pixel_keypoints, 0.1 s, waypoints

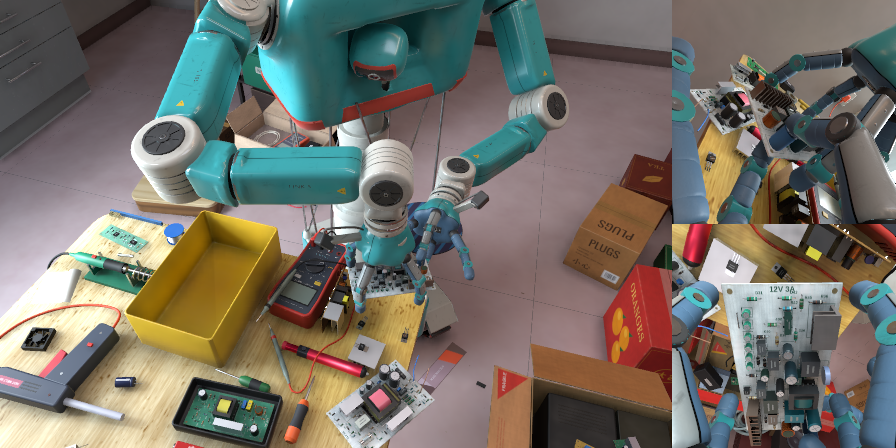R 76 87 766, 5 70 72, 61 -59 53, 112, tips 0 -63 123, 63 0 124, 0 63 124, -63 0 124. L 136 58 780, -41 66 -63, -4 -70 -71, 12, tips 0 11 122, 78 0 121, 0 -15 123, -76 0 122. Camera 725, -3 -70 -71

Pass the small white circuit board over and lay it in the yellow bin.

R548501500525616507566546494t500512500i489500500m500489500r511500500 L603481500584546506582558494t500478485i500500500m500533475r500500500
